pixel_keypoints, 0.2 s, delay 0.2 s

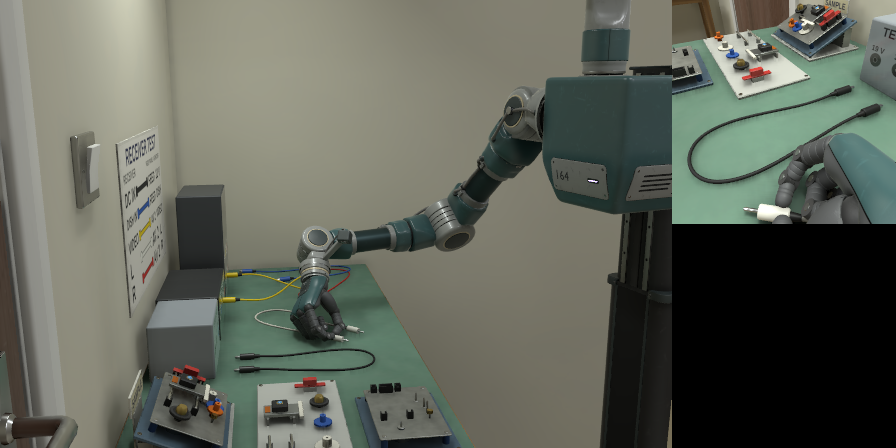R -3 227 1301, 50 85 -19, -61 19 -77, 0, tips 17 35 107, 22 55 109, 6 43 69, -10 41 61, -21 40 55. Base. Camera 495, -1 -98 -21

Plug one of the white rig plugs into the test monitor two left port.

R468564506499641503493646504t502515491i499485490m500501498r500501498l500500499 B500500500
